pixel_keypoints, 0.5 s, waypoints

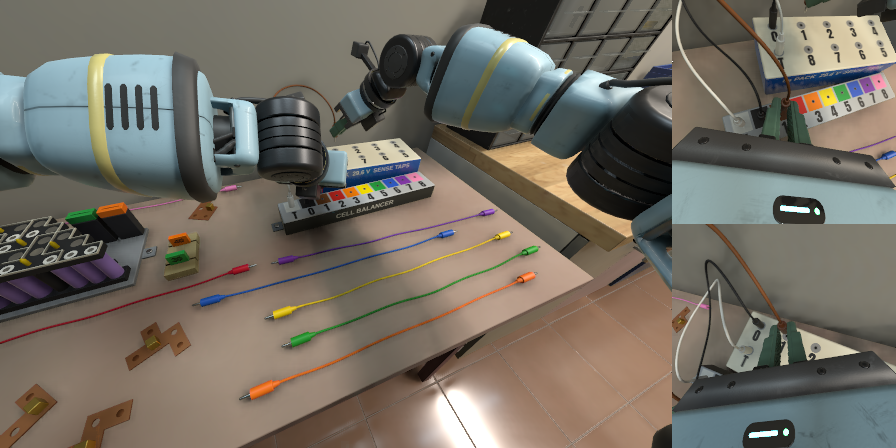R 5 -218 550, -53 18 83, 66 -53 54, 10. L -30 -84 461, 9 1 100, 99 9 -9, 11. Base. Camera 1170, 0 -72 -70

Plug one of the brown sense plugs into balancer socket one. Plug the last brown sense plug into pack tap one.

R535313505498363509503359499 L470414505488437505479435503 B500500500
